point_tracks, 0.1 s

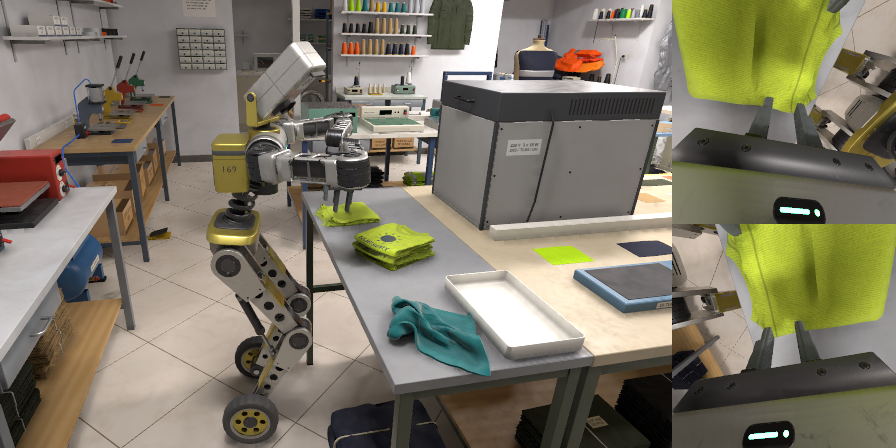R 18 -53 1551, -12 90 41, 95 -2 32, 30. L -18 -97 1654, -7 95 29, -95 3 -32, 31. Base. Camera 1457, 2 -93 -38
0: (345.0, 173.4, 1.502)
1: (333.2, 207.3, 1.543)
2: (347.3, 207.2, 1.559)
10: (332.4, 162.8, 1.619)
11: (323.4, 196.1, 1.646)
12: (336.8, 196.0, 1.662)
base: (0.000, 0.000, 0.000)

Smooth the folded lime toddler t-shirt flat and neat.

0: (347.6, 173.0, 1.505)
1: (338.3, 207.3, 1.549)
2: (352.3, 206.1, 1.564)
10: (335.5, 162.8, 1.622)
11: (328.4, 196.4, 1.652)
12: (341.8, 195.4, 1.667)
